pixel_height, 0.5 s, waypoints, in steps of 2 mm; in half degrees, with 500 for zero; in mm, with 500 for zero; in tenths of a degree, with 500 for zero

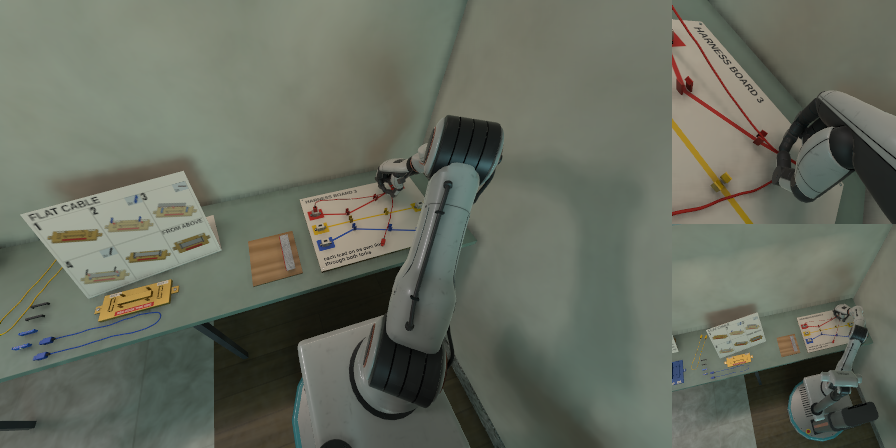R 213 740 754, 0 100 1, -59 -1 81, 0, tips 25 57 155, 27 74 157, 9 64 89, -14 61 79, -31 59 72. Base. Camera 1580, 0 79 62, 100 0 0

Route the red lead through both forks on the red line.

R384191417500500500500t501508496i501491495m500500500r500500500l501500501
